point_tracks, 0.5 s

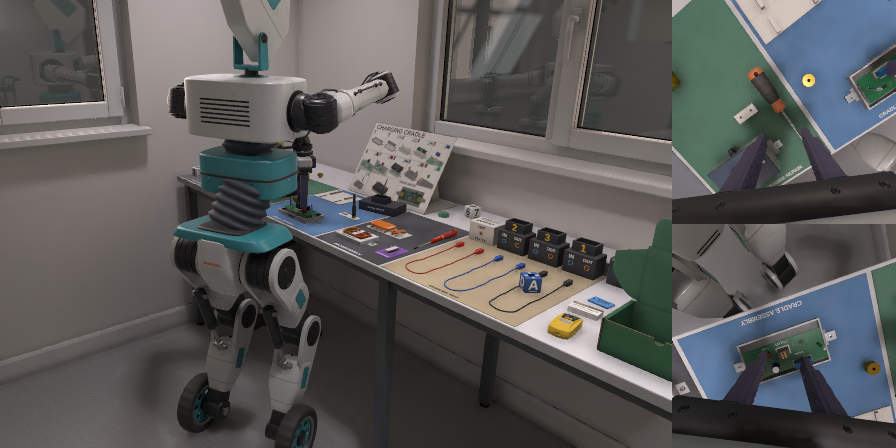R -118 -80 1946, -2 94 35, -21 -35 91, 55. L -251 -191 2132, -1 94 33, 22 32 -92, 57. Base. Camera 614, 2 -95 -32
0: (301.3, 166.9, 1.903)
1: (303.1, 203.6, 1.911)
2: (299.7, 196.9, 1.980)
10: (268.9, 142.3, 2.093)
11: (270.8, 175.8, 2.097)
12: (268.6, 170.9, 2.168)
base: (0.000, 0.000, 0.000)

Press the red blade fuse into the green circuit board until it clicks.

0: (301.4, 164.3, 1.901)
1: (303.1, 201.1, 1.908)
2: (299.8, 194.5, 1.977)
10: (269.1, 142.3, 2.094)
11: (270.9, 175.7, 2.098)
12: (268.7, 170.9, 2.169)
